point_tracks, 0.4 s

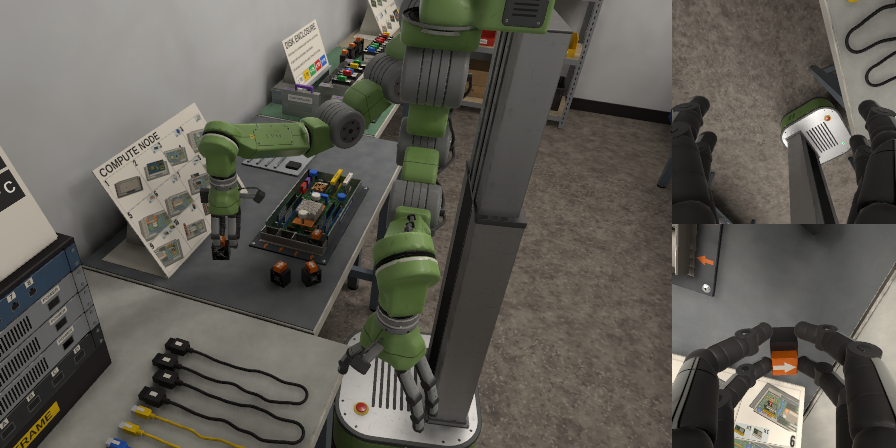R -256 35 1255, -5 82 57, 3 58 -82, 18, tips 18 -17 147, 18 17 147, -18 19 147, -18 -19 147. L 79 256 829, -4 81 58, -74 -42 53, 126, tips 18 74 147, 18 -74 147, -18 -74 147, -18 74 147. Base. Camera 863, 4 -81 -58
0: (223.5, 194.7, 1.186)
1: (228.0, 232.9, 1.271)
2: (225.7, 242.6, 1.240)
3: (0.018, -0.017, 0.147)
4: (0.018, 0.017, 0.147)
5: (-0.018, 0.019, 0.147)
6: (-0.018, -0.019, 0.147)
10: (393.6, 333.4, 0.759)
11: (350.2, 360.4, 0.868)
12: (423.8, 415.1, 0.790)
13: (0.018, 0.074, 0.147)
14: (0.018, -0.074, 0.147)
15: (-0.018, -0.074, 0.147)
16: (-0.018, 0.074, 0.147)
base: (0.000, 0.000, 0.000)

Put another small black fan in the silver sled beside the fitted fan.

0: (235.2, 177.0, 1.181)
1: (235.4, 216.8, 1.264)
2: (241.1, 225.3, 1.237)
3: (0.018, -0.018, 0.147)
5: (-0.018, 0.012, 0.145)
6: (-0.018, -0.012, 0.145)
10: (393.7, 333.3, 0.759)
11: (350.4, 360.3, 0.868)
12: (424.0, 415.0, 0.790)
